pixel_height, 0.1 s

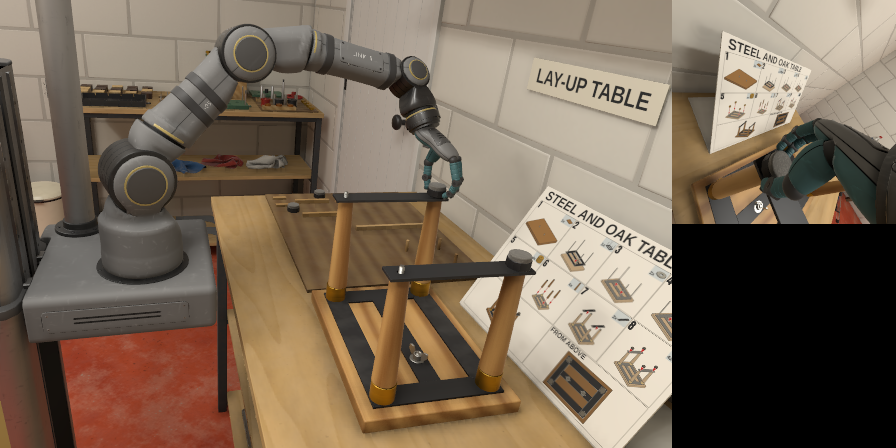R 223 312 919, 0 100 0, 63 0 -77, 39, tips 13 13 105, 20 65 105, 5 64 105. Base. Camera 571, 4 40 92, 100 -9 0

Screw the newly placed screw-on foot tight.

R436187259500428500503t500499500i500501500m501503500 B500500500
